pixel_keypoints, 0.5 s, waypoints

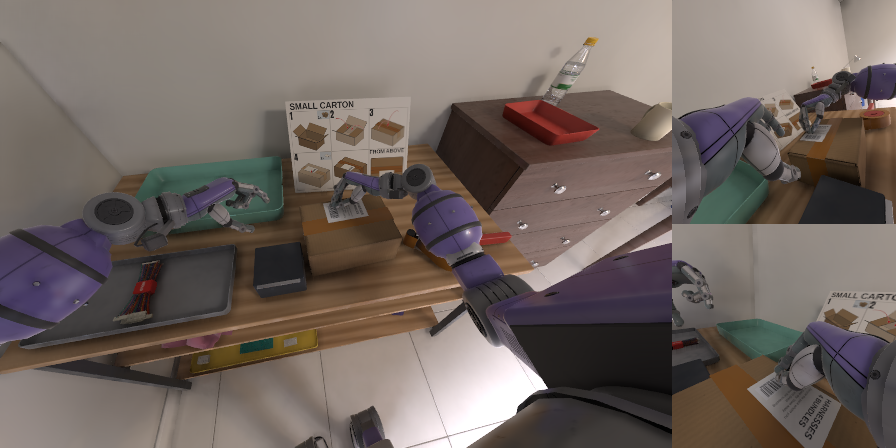R 0 -57 620, -63 60 50, -59 -78 20, 0, tips 14 41 123, 21 51 126, 4 49 125, -12 51 121. L -177 -25 498, 56 36 75, -45 89 -10, 38, tips 15 -10 125, 15 -83 125, 6 -44 74, -10 -40 66. Base. Head -22 50. Camera 567, 0 -64 -77

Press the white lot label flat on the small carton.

R549425508519475506515467507t500503500i500497499m500499500r500500500 L368443502415497503426467501t500500500i500500500m500500500r500500500 B500500500
